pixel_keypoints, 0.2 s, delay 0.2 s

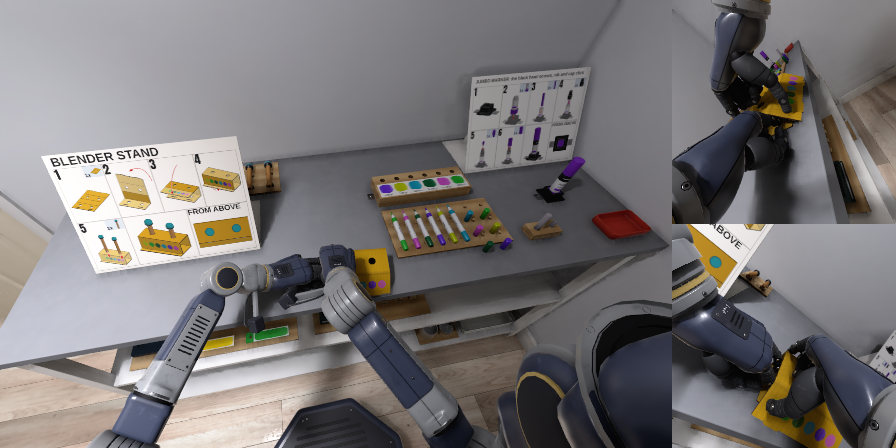R -17 116 683, -4 41 91, -13 -90 41, 53, tips 15 7 124, 15 105 124, 6 44 74, -10 40 66, -21 39 60. L -68 161 717, 26 44 86, -87 49 2, 0, tips 27 -76 98, 21 -112 122, 5 -40 64, -14 -113 120, -21 -38 54. Base. Head -11 51. Camera 648, 0 -63 -78

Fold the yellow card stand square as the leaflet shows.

R493547502493586508490553497t502510500i500494502m500499499r500500500l500500500 L461568504470596501476591504t500500500i500518506m500500500r500500499l500500500 B500500500 E499500
